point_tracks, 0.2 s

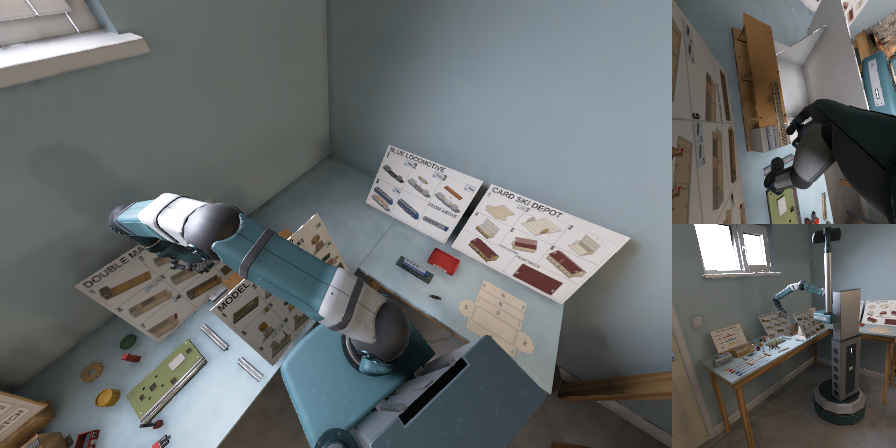R -457 151 731, -26 74 62, 97 17 20, 27, tips 16 18 107, 16 76 108, 6 44 74. Base. Camera 858, 0 -62 -78
0: (186.7, 244.8, 0.656)
1: (184.2, 269.3, 0.726)
2: (200.2, 271.2, 0.735)
3: (0.016, 0.018, 0.107)
4: (0.016, 0.076, 0.108)
5: (0.006, 0.044, 0.074)
base: (0.000, 0.000, 0.000)

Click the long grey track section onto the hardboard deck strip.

0: (174.0, 258.8, 0.634)
1: (175.4, 285.3, 0.702)
2: (192.3, 285.5, 0.711)
3: (0.016, 0.018, 0.106)
base: (0.000, 0.000, -0.001)
